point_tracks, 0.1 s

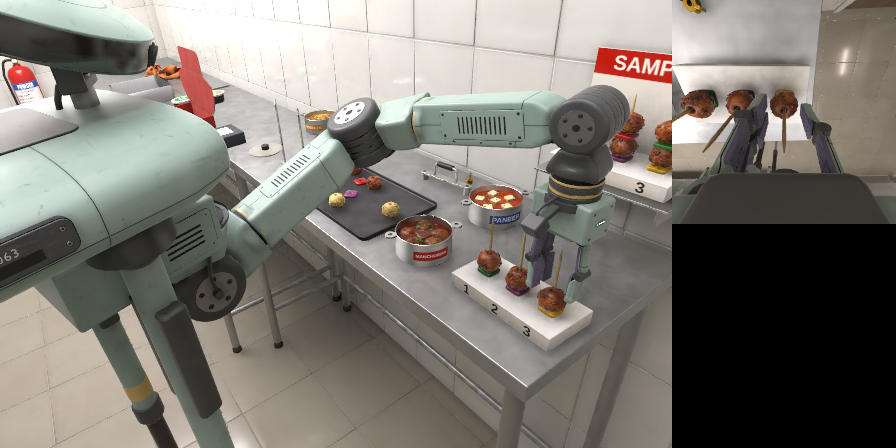R 324 84 666, 9 85 52, 51 41 -76, 42. Base. Camera 536, -10 -85 -52
0: (569.3, 209.7, 0.604)
1: (537.0, 269.8, 0.690)
2: (574.3, 291.1, 0.643)
base: (0.000, 0.000, 0.000)

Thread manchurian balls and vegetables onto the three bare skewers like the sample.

0: (574.9, 172.2, 0.577)
1: (541.6, 240.3, 0.662)
2: (578.5, 259.0, 0.618)
